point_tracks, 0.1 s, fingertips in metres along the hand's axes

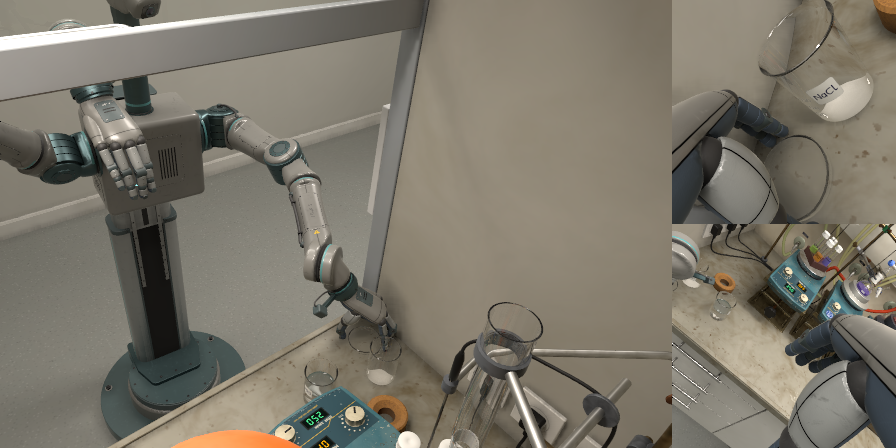R -353 -85 908, -8 80 59, 70 47 -54, 93, tips 15 -10 122, 21 103 119, 4 105 123, -13 105 119, -28 101 98. L 63 248 1143, -7 76 64, -99 -14 6, 81, tips 15 1 122, 24 -95 122, 6 -95 123, -8 -30 73, -18 -31 65. Camera 1784, 8 -80 -59
0: (120.2, 109.2, 0.837)
1: (115.5, 160.5, 0.938)
2: (147.8, 187.8, 0.877)
3 thumb: (0.015, -0.010, 0.122)
4 index: (0.021, 0.103, 0.119)
5 middle: (0.004, 0.105, 0.123)
6 ring: (-0.013, 0.105, 0.119)
7 little: (-0.028, 0.101, 0.098)
10: (370.4, 300.2, 1.066)
11: (341.2, 333.2, 1.146)
12: (387.0, 340.4, 1.140)
13 thumb: (0.015, 0.001, 0.122)
14 index: (0.024, -0.095, 0.122)
15 middle: (0.006, -0.095, 0.123)
16 ring: (-0.008, -0.030, 0.073)
17 little: (-0.018, -0.031, 0.065)

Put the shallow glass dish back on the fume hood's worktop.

0: (120.3, 109.3, 0.837)
1: (115.6, 160.5, 0.938)
2: (147.8, 187.8, 0.877)
10: (370.8, 297.9, 1.062)
11: (341.4, 331.1, 1.142)
12: (387.5, 338.4, 1.136)
16 ring: (-0.008, -0.031, 0.077)
17 little: (-0.018, -0.032, 0.067)
